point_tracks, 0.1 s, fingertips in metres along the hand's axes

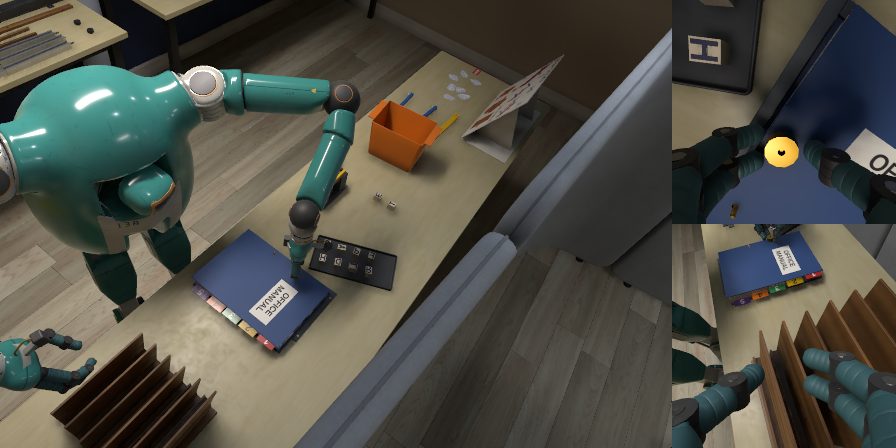R -469 242 851, 40 14 91, 60 70 -37, 29, tips 0 -24 145, 12 23 146, -12 23 146. L -110 120 1291, -15 61 78, -10 78 -62, 30, tips 0 24 145, 12 -23 147, -12 -23 146. Base. Camera 1152, 15 -60 -78
0: (10.4, 364.2, 0.743)
1: (72.7, 344.6, 0.861)
2: (83.5, 366.5, 0.842)
3 thumb: (0.000, -0.024, 0.145)
4 index: (0.012, 0.023, 0.146)
5 middle: (-0.012, 0.023, 0.146)
10: (299.2, 241.4, 1.197)
11: (294.0, 274.0, 1.276)
12: (296.7, 258.9, 1.307)
13 thumb: (0.000, 0.024, 0.145)
14 index: (0.012, -0.023, 0.147)
15 middle: (-0.012, -0.023, 0.146)
base: (0.000, 0.000, 0.000)

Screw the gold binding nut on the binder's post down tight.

0: (10.3, 364.2, 0.742)
1: (72.7, 344.6, 0.860)
2: (83.4, 366.5, 0.842)
10: (300.0, 241.0, 1.197)
11: (299.4, 273.3, 1.278)
12: (292.8, 258.8, 1.304)
13 thumb: (0.000, 0.023, 0.145)
